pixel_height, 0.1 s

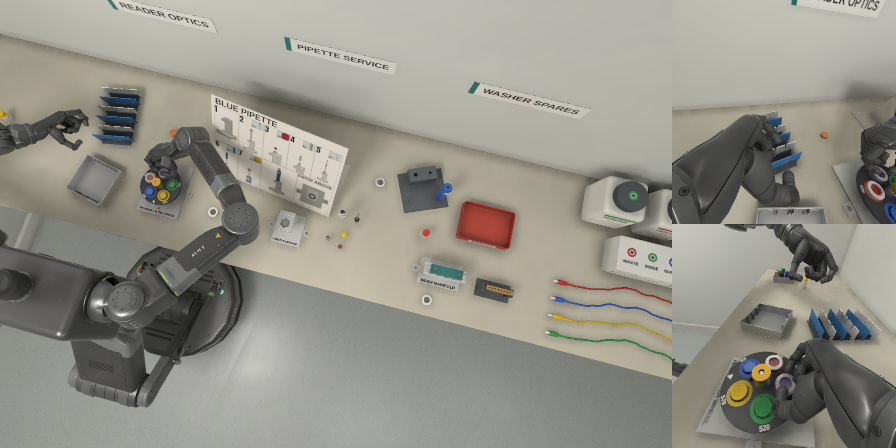R -553 1293 403, -24 84 -48, -90 -1 44, 11, tips 17 29 105, 17 67 106, 7 43 74, -10 40 66, -21 39 59. L -762 1214 505, 65 75 -14, -19 -2 -98, 28, tips 16 -17 107, 16 -77 108, 6 -43 74, -10 -40 66, -21 -39 60. Base. Camera 1357, 0 98 18, 100 0 0

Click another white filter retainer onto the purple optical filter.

R162173061500500500501t500498502i500498501m500500501r499500500l500500501 L086134143500500500499t500500500i500500500m500500500r500500500l500500500 B500500500
